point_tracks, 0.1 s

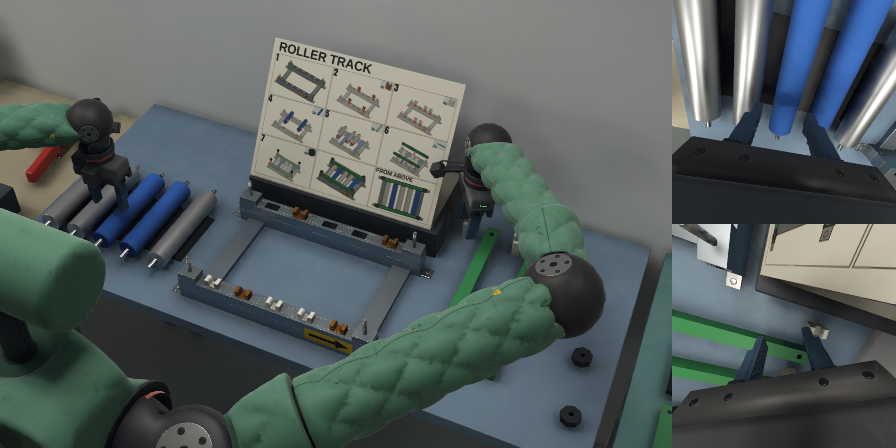R 270 -1 1789, -8 70 71, -9 -71 69, 48. L -475 -49 1838, 1 72 69, 90 29 -31, 57. Base. Camera 1322, -1 -72 -69
0: (478.2, 179.7, 1.704)
1: (469.9, 234.6, 1.766)
2: (463.5, 211.0, 1.813)
10: (98.0, 155.6, 1.754)
11: (124.5, 204.9, 1.825)
12: (94.5, 194.7, 1.850)
base: (0.000, 0.000, 0.000)

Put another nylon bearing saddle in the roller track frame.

0: (479.4, 172.4, 1.722)
1: (468.3, 226.8, 1.784)
2: (467.6, 203.9, 1.831)
10: (97.9, 155.6, 1.755)
11: (124.5, 204.8, 1.826)
12: (94.4, 194.7, 1.850)
